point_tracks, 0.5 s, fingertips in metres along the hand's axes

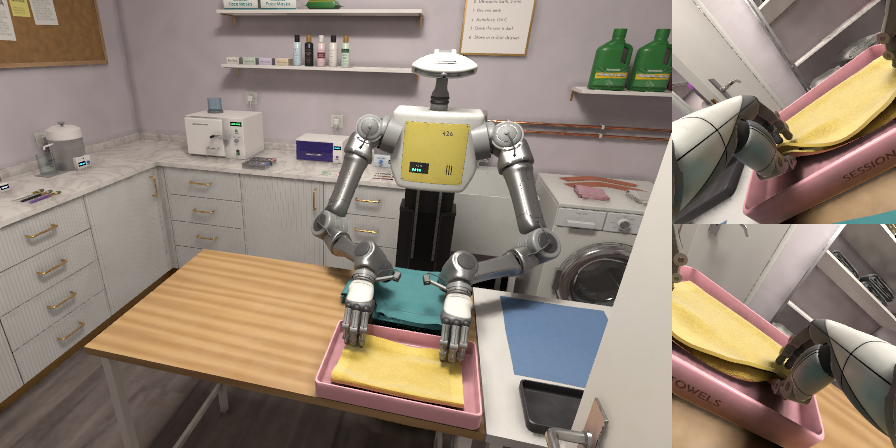R 60 294 1051, -12 99 0, -22 -2 -98, 27, tips 15 29 134, 25 71 135, 6 74 136, -12 74 133. L 272 317 1005, -12 99 0, 22 2 97, 27, tips 15 -30 134, 26 -73 136, 7 -75 135, -11 -71 131. Base. Camera 730, 2 -92 -40
0: (364.1, 291.2, 1.050)
1: (359.8, 335.6, 1.073)
2: (356.8, 340.1, 1.028)
3 thumb: (0.015, 0.029, 0.134)
4 index: (0.025, 0.071, 0.135)
5 middle: (0.006, 0.074, 0.136)
6 ring: (-0.012, 0.074, 0.133)
10: (451.8, 303.8, 1.005)
11: (445.6, 349.8, 1.028)
12: (446.4, 355.3, 0.982)
13 thumb: (0.015, -0.030, 0.134)
14 index: (0.026, -0.073, 0.136)
15 middle: (0.007, -0.075, 0.135)
16 ring: (-0.011, -0.071, 0.131)
base: (0.000, 0.000, 0.000)

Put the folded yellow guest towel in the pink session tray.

0: (364.3, 289.6, 1.045)
1: (360.9, 332.6, 1.078)
2: (357.2, 338.9, 1.025)
3 thumb: (0.014, 0.026, 0.134)
4 index: (0.024, 0.077, 0.135)
5 middle: (0.006, 0.076, 0.136)
6 ring: (-0.012, 0.076, 0.131)
10: (452.3, 302.3, 1.000)
11: (445.9, 347.0, 1.033)
12: (446.7, 354.3, 0.979)
13 thumb: (0.014, -0.024, 0.134)
14 index: (0.024, -0.077, 0.135)
15 middle: (0.007, -0.076, 0.135)
16 ring: (-0.011, -0.077, 0.131)
